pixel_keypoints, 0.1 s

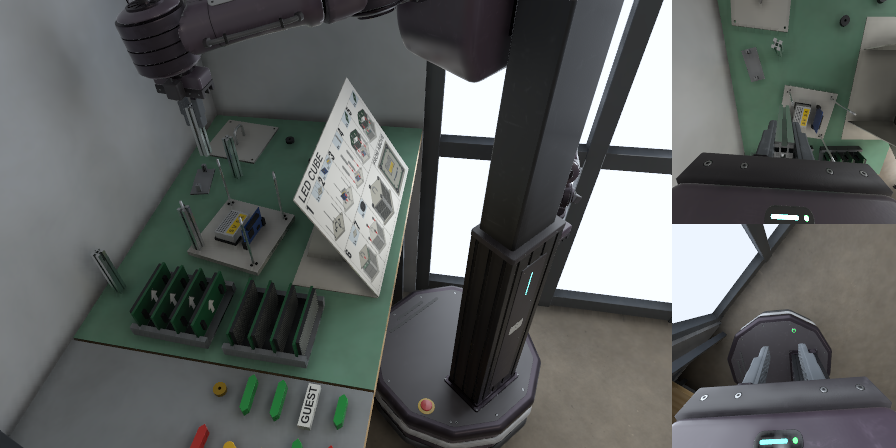R 569 67 1448, 8 69 72, 59 54 -59, 40. L -303 -225 1125, 7 69 72, 94 19 -28, 20. Base. Camera 1724, -8 -69 -72

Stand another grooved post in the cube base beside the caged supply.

R710489500 L352266498372342501364340496 B500500500
